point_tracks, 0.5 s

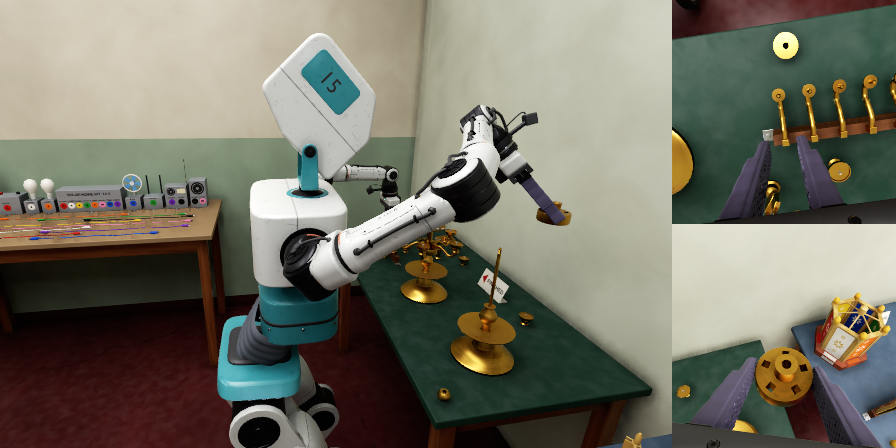R 482 -27 855, 66 74 6, -27 32 -91, 66. L 236 34 1672, 6 93 36, -19 -34 92, 32. Base. Camera 741, 2 -94 -34
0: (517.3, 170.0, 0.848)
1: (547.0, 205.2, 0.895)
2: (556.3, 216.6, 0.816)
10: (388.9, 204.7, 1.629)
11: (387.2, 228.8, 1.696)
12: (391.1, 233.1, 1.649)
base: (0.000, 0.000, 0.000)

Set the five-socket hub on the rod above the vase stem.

0: (516.5, 169.6, 0.849)
1: (546.9, 205.3, 0.891)
2: (555.0, 215.3, 0.822)
10: (388.5, 204.6, 1.630)
11: (387.0, 228.6, 1.697)
12: (390.9, 232.9, 1.649)
base: (0.001, 0.000, -0.007)
